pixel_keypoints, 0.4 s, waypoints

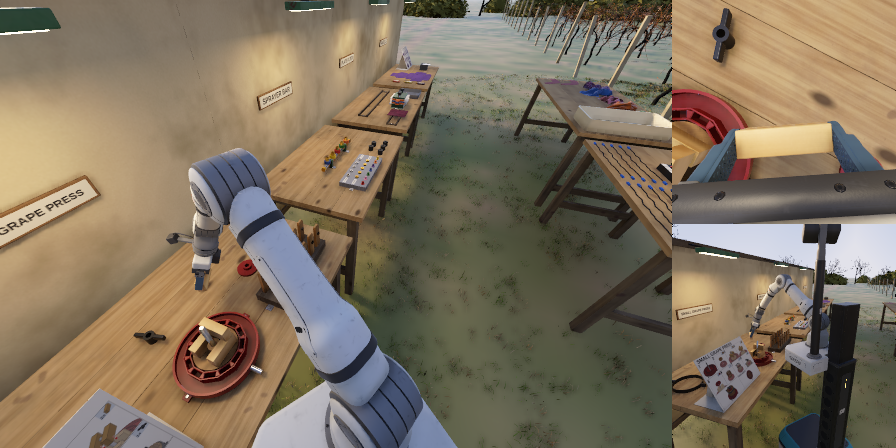R -440 165 831, -38 73 56, -19 -66 73, 87. Base. Camera 844, 0 -75 -67

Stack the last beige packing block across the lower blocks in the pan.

R359553378362619377353585361 B500500500
